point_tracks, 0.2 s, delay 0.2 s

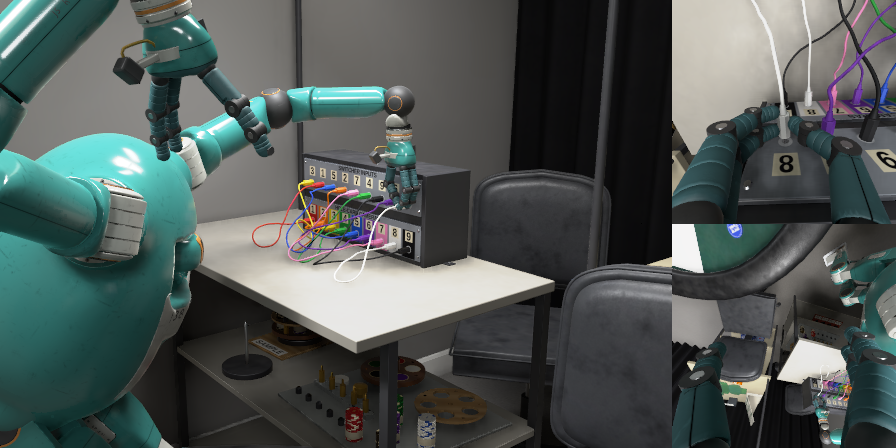R -142 -92 815, 25 85 45, -83 -5 56, 126, tips 0 -75 146, 12 74 147, -12 74 147. L 151 -51 1664, 4 96 26, -52 -20 83, 7, tips 0 12 145, 12 -13 146, -12 -12 146. Base. Camera 490, 0 -97 -23
0: (174.6, 42.0, 0.761)
1: (260.1, 142.7, 0.775)
2: (167.2, 143.7, 0.856)
3: (0.000, -0.075, 0.146)
4: (0.012, 0.074, 0.147)
5: (-0.012, 0.074, 0.147)
10: (398.5, 150.9, 1.633)
11: (395.7, 200.4, 1.675)
12: (402.7, 202.5, 1.652)
13: (0.000, 0.012, 0.145)
14: (0.012, -0.013, 0.146)
15: (-0.012, -0.012, 0.146)
base: (0.000, 0.000, 0.000)

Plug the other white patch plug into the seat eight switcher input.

0: (175.9, 42.0, 0.762)
1: (261.2, 142.6, 0.775)
2: (168.3, 143.6, 0.857)
10: (403.6, 150.0, 1.644)
11: (402.1, 199.5, 1.684)
12: (407.2, 201.0, 1.667)
13: (0.000, -0.015, 0.129)
14: (0.012, 0.010, 0.134)
15: (-0.012, 0.011, 0.134)
